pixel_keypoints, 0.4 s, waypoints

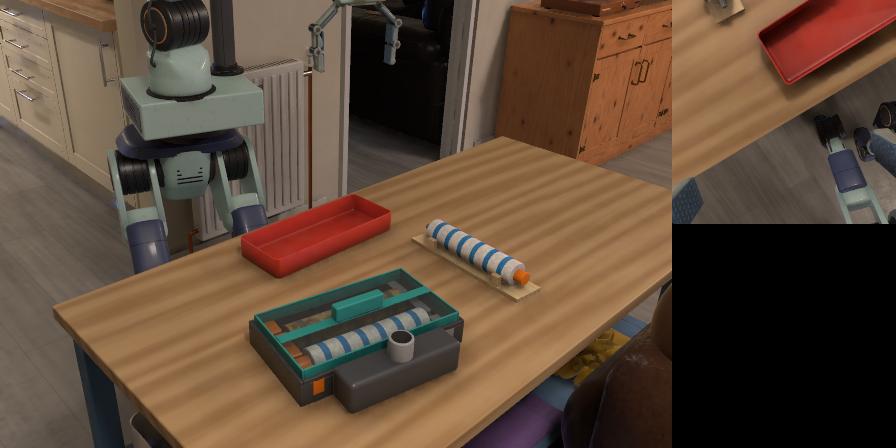R 36 -298 1286, -2 89 46, -90 19 -40, 138. Base. Camera 611, 2 -89 -46

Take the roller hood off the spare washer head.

R520167500553259500480271500 B583467501
